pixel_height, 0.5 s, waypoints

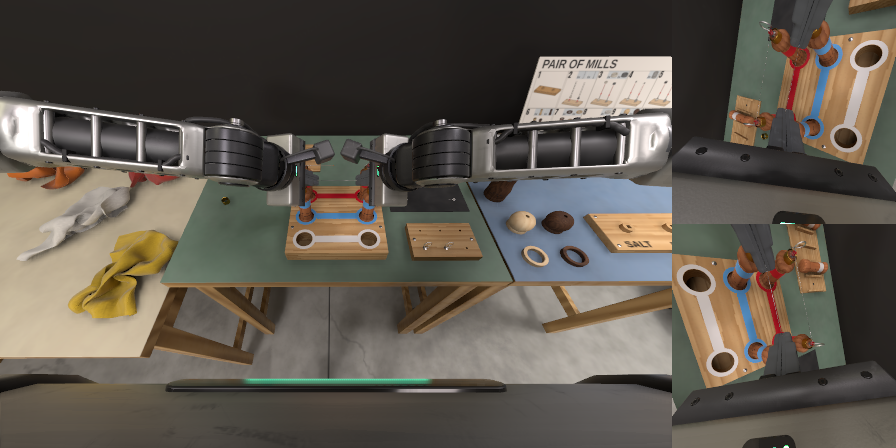R 54 328 341, -34 74 59, 1 -62 78, 0. L -49 327 341, 34 74 58, -2 62 -78, 0. Base. Head 0 55. Camera 489, 0 82 57, 100 0 0

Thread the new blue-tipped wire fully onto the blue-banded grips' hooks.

R362177161422500501500 L311177163423498501500 B500500500
